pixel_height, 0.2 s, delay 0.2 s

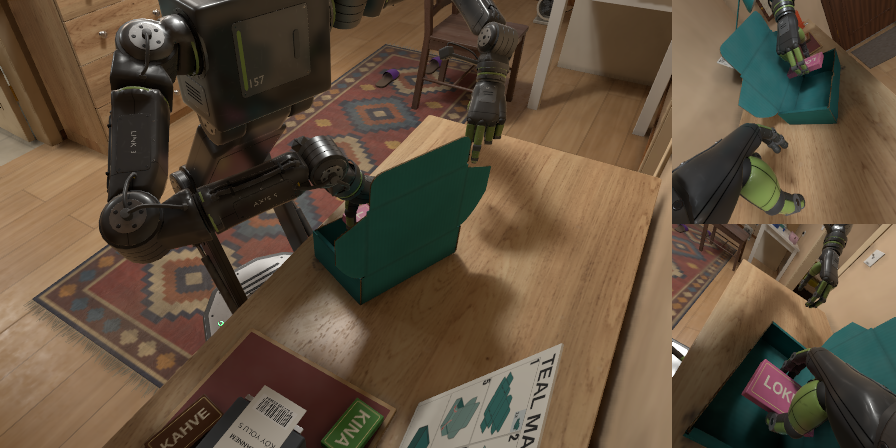R 47 645 723, 1 100 -1, 82 -1 57, 53, tips 15 13 124, 24 81 125, 6 81 125, -10 43 56, -22 42 51. L 283 614 937, 0 100 -1, 27 1 96, 69, tips 15 -5 125, 24 -89 126, 7 -89 126, -10 -40 65, -21 -39 59. Base. Camera 752, -2 67 75, 100 3 0

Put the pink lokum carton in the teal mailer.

R368246044500500500485t502511499i499494499m500493499r500500500l500500500 L471146137500500500500t500500500i500500500m499501500r500500500l501499500 B500500500
